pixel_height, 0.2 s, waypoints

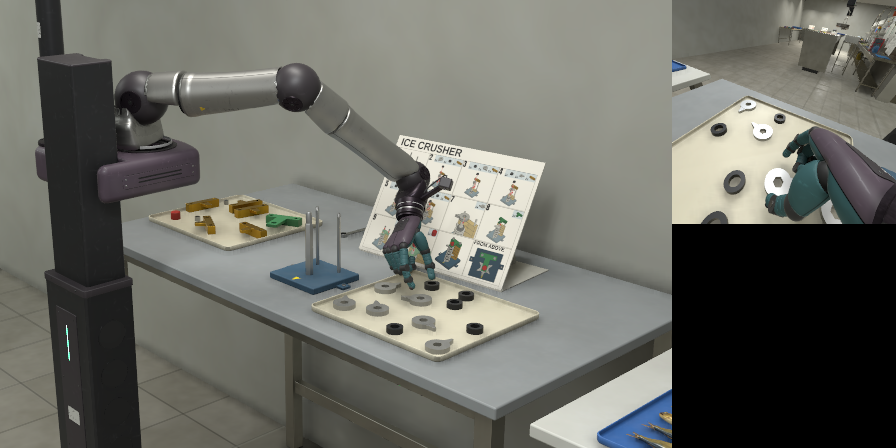R 179 755 2035, 35 89 -29, -64 0 -77, 37, tips 15 11 124, 15 83 126, 7 43 75, -10 40 66, -21 39 59. Base. Camera 813, 0 30 95, 100 0 0

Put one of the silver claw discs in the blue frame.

R419287035500501500500t500500500i500500500m500500500r500500500l500500500 B500500500
